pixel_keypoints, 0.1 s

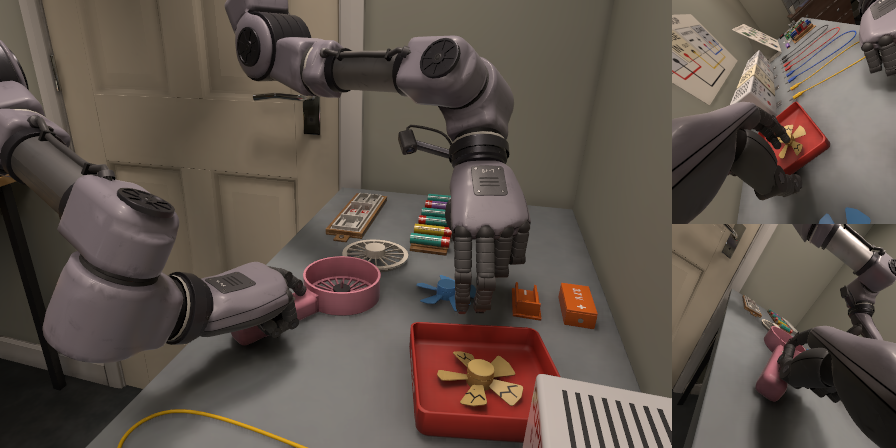R -76 128 567, 29 69 66, 63 -66 41, 0, tips 32 79 91, 26 110 121, 5 41 64, -11 38 58, -27 36 54. L 146 71 533, 4 94 33, 12 -34 93, 48, tips 15 -15 124, 23 -78 126, 5 -78 125, -11 -40 65, -27 -38 58. Base. Camera 343, 0 -92 -38

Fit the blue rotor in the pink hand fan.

R390573508428676506440657506t500490511i500499500m500500500r500500500l500500500 L627419592620542588618581596t500501500i500500500r500500501l500500502 B500500500
